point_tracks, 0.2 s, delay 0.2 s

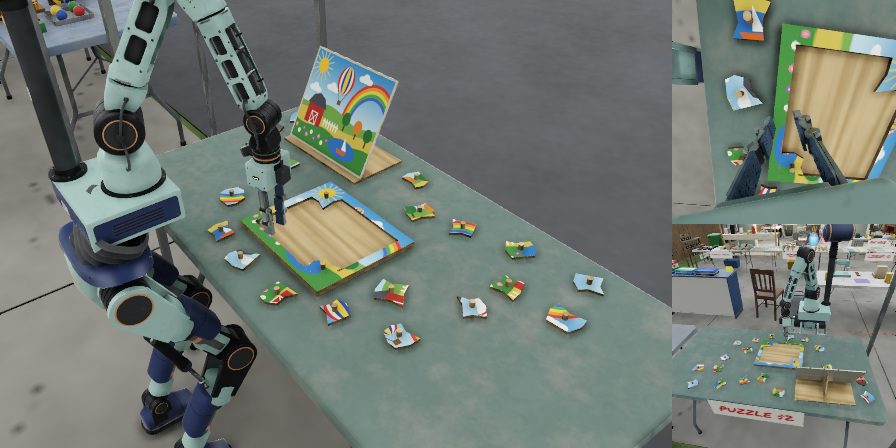R -149 -7 1577, 4 80 60, 53 -53 67, 34. Base. Camera 1019, -3 -80 -59
0: (268.9, 178.9, 1.505)
1: (267.2, 226.2, 1.559)
2: (280.4, 214.5, 1.595)
base: (0.000, 0.000, 0.000)

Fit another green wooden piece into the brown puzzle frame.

0: (268.7, 206.7, 1.416)
1: (266.8, 255.9, 1.470)
2: (281.1, 243.0, 1.506)
